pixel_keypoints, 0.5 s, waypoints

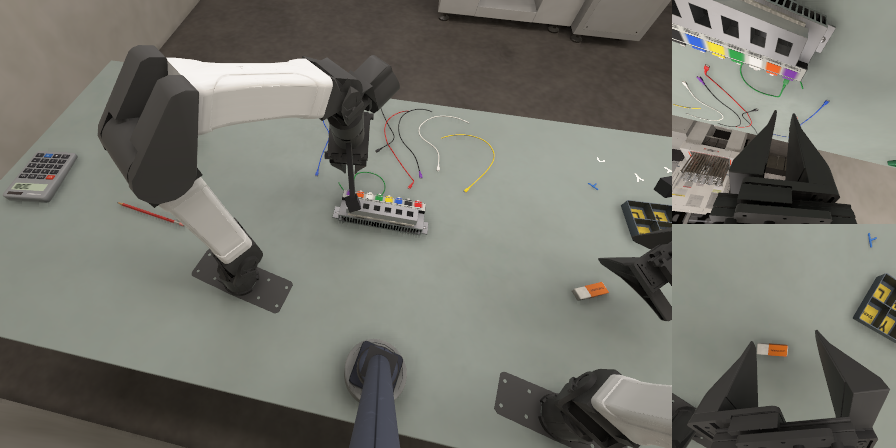R 496 45 582, -7 14 99, 86 -49 13, 75. L 30 -113 702, 10 8 99, -99 -6 11, 19. Camera 1430, 0 -52 -86

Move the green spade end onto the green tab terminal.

L513402517507422514524425515
